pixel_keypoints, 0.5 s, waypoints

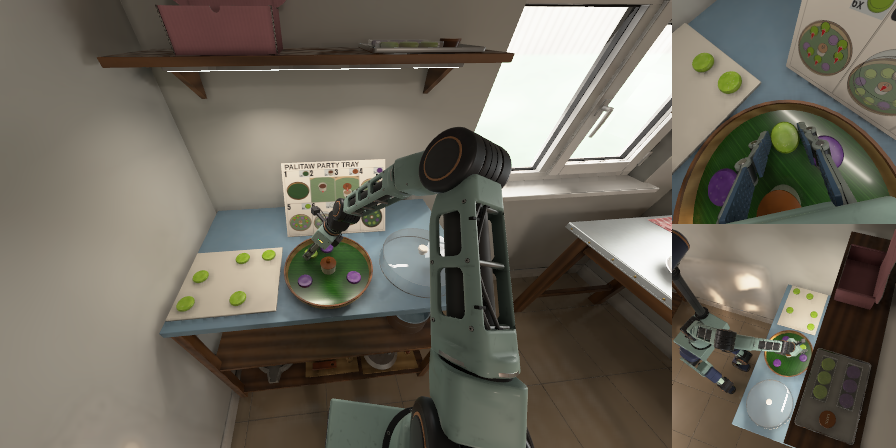R -92 101 852, -44 49 75, 49 -57 66, 48. Camera 673, 0 -75 -66

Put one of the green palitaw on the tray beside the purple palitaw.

R488518503469549498481529507
